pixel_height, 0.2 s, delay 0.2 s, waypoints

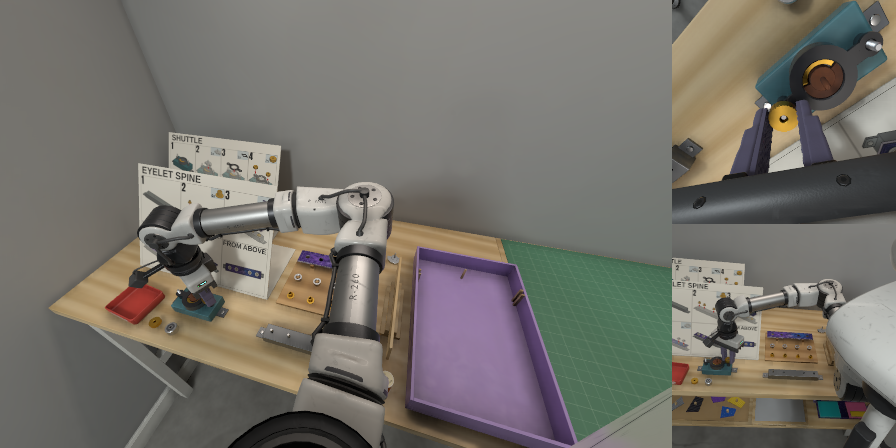R -310 527 343, 0 100 1, -73 -1 68, 23. Base. Camera 590, 0 65 76, 100 0 0

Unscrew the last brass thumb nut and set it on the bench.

R206296062500402499477 B500500500
